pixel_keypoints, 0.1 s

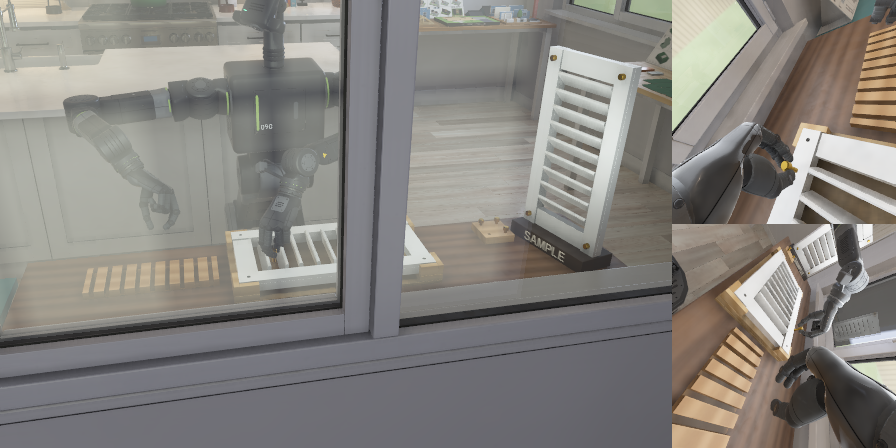R -435 0 1582, 1 100 3, 100 -1 5, 23, tips 15 28 125, 24 65 125, 6 66 126, -10 40 66, -22 39 59. L -151 63 1569, -1 89 45, 46 -40 79, 8, tips 15 -36 124, 23 -59 125, 7 -59 125, -10 -43 56, -22 -42 51. Base. Camera 1653, 1 -89 -45

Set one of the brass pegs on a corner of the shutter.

R322426500312499500333499500t499499500i500500500m500500500r500500500l501500499 L416477488421541486415547490t501491497i499504499m500505498r500501500l501501500 B500500500
